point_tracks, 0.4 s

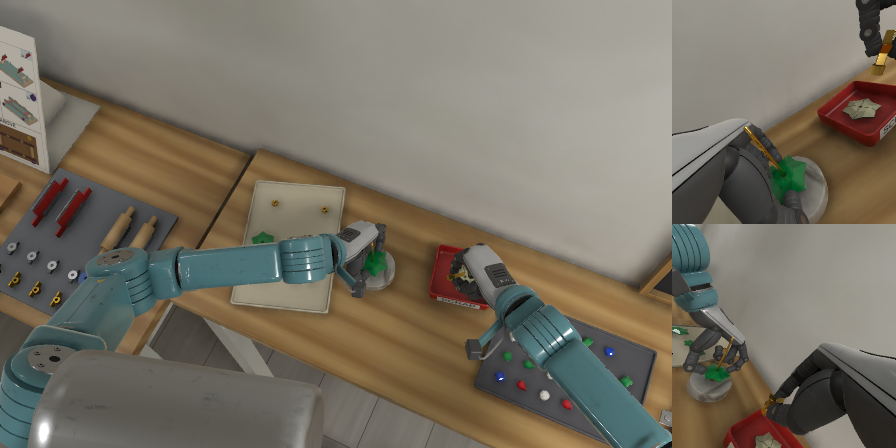R 197 83 1082, -25 16 95, -19 -98 11, 0, tips 16 37 124, 17 54 125, 6 45 63. L 67 71 1198, 31 51 80, -44 82 -36, 24, tips 16 -20 107, 16 -75 108, 7 -44 66. Base. Camera 2038, -7 -44 -89
0: (491.8, 266.8, 0.967)
1: (457.9, 280.0, 1.080)
2: (455.3, 267.9, 1.083)
3: (0.016, 0.037, 0.124)
4: (0.017, 0.054, 0.125)
5: (0.006, 0.045, 0.063)
10: (353.3, 228.8, 1.102)
11: (367.2, 273.2, 1.190)
12: (377.4, 252.2, 1.206)
13: (0.016, -0.020, 0.107)
14: (0.016, -0.075, 0.108)
15: (0.007, -0.044, 0.066)
base: (0.000, 0.000, 0.000)

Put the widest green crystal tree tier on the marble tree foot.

0: (492.0, 266.7, 0.967)
1: (458.1, 280.1, 1.080)
2: (455.4, 267.6, 1.083)
3: (0.018, 0.046, 0.121)
4: (0.018, 0.046, 0.122)
5: (0.006, 0.045, 0.062)
10: (353.2, 228.7, 1.102)
11: (366.4, 274.4, 1.189)
12: (377.9, 251.0, 1.207)
13: (0.015, -0.016, 0.108)
14: (0.016, -0.077, 0.107)
15: (0.007, -0.044, 0.068)
